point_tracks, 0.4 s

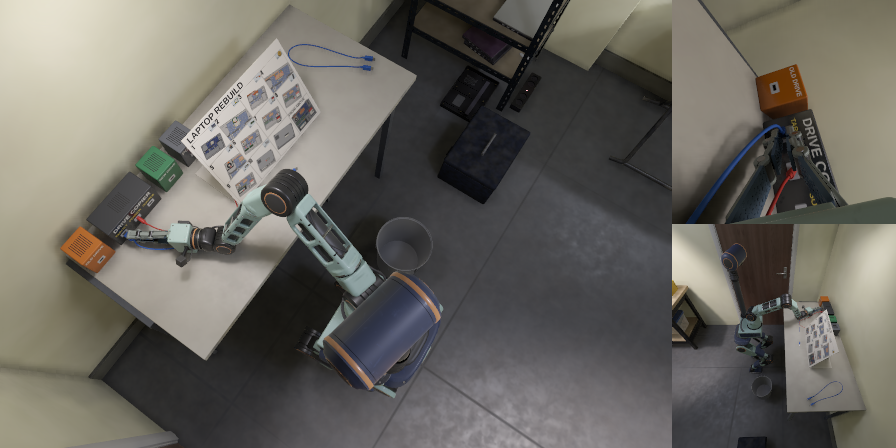R -602 36 1535, -99 -4 10, -8 -37 -93, 9. Base. Camera 1501, 0 -33 -94
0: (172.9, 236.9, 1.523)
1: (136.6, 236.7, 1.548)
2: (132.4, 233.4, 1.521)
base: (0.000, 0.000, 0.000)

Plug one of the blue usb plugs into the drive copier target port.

0: (167.2, 233.4, 1.525)
1: (130.4, 232.4, 1.546)
2: (127.4, 230.1, 1.528)
